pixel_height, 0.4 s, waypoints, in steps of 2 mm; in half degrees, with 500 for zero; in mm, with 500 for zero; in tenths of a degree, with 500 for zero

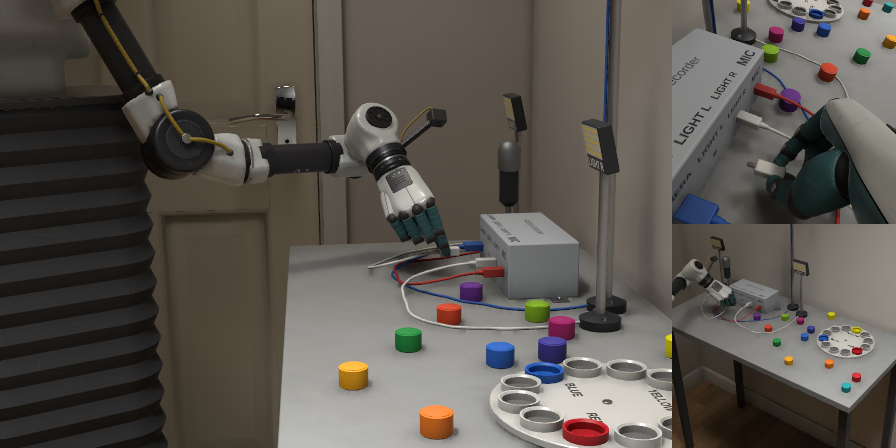R 154 334 1429, 44 90 1, 3 -1 -100, 2, tips 15 34 123, 16 56 125, 7 45 63, -10 43 56, -22 42 51. Base. Camera 1202, -1 20 98, 100 3 0

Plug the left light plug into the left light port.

R457249431500504500498t502512496i502487495m500500500r500499500l501499501 B500500500
